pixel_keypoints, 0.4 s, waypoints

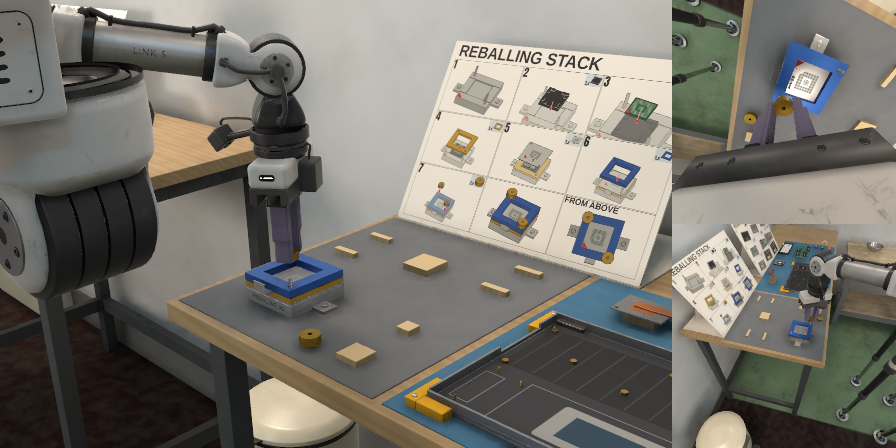R -58 29 1052, 5 94 35, 25 -35 90, 24. Base. Camera 471, -5 -94 -34

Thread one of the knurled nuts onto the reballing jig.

R444410498449556507453545487 B500500500
